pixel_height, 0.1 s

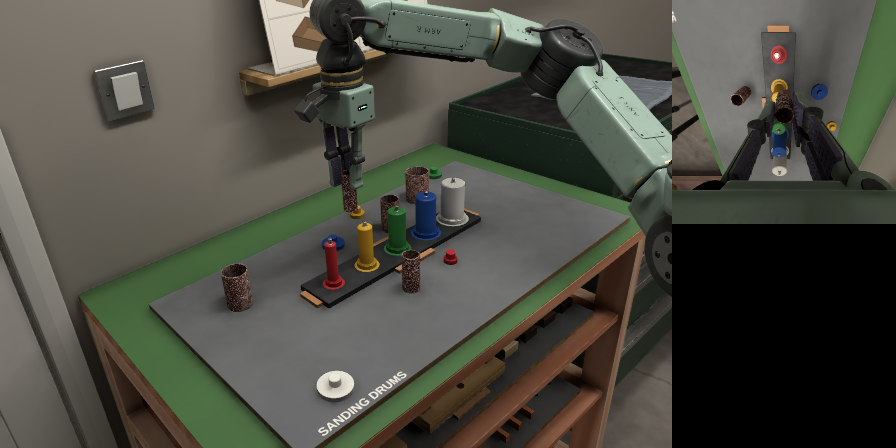R -7 380 854, 0 100 0, -65 0 76, 22. Base. Camera 579, -4 48 88, 100 7 0

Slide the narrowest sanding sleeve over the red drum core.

R331186195500500501499 B500500500
